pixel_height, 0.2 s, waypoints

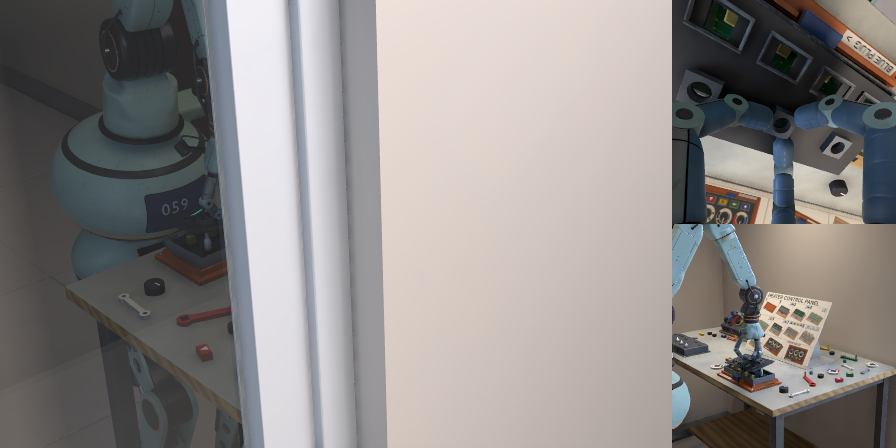R -208 829 1751, 0 100 2, 75 -1 66, 22, tips 0 -19 132, 16 9 132, -18 10 132. Base. Camera 905, -2 44 90, 100 4 0

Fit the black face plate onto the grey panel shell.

R235213076506500501485t500502499i494499496m505498497
